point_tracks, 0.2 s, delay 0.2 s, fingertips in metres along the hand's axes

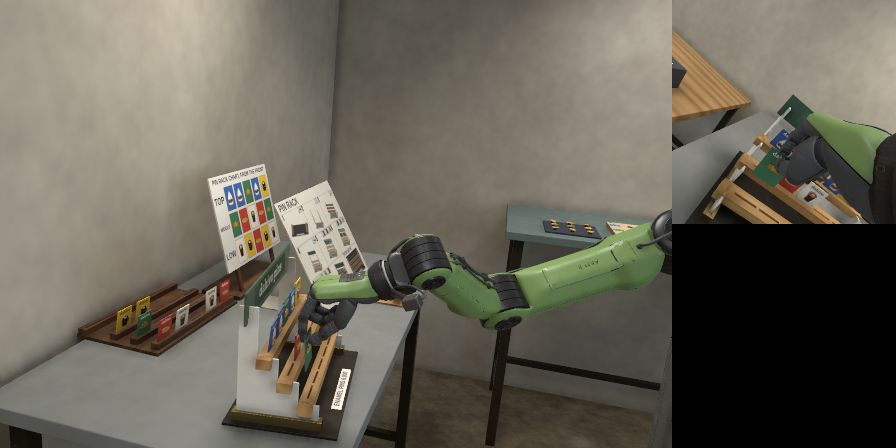R -36 184 956, -40 85 34, -90 -43 1, 0, tips 21 48 121, 21 60 125, 5 35 76, -9 33 67. Base. Camera 552, 7 -97 -23
0: (342.8, 275.6, 0.915)
1: (318.5, 338.7, 0.955)
2: (307.4, 333.5, 0.956)
3 thumb: (0.021, 0.048, 0.121)
4 index: (0.021, 0.060, 0.125)
5 middle: (0.005, 0.035, 0.076)
6 ring: (-0.009, 0.033, 0.067)
base: (0.000, 0.000, 0.000)

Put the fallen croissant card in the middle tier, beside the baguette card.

0: (343.1, 273.7, 0.918)
1: (318.7, 336.8, 0.958)
2: (307.7, 331.5, 0.958)
3 thumb: (0.022, 0.055, 0.118)
4 index: (0.020, 0.053, 0.123)
5 middle: (0.005, 0.034, 0.077)
6 ring: (-0.009, 0.032, 0.067)
base: (0.004, 0.000, -0.006)
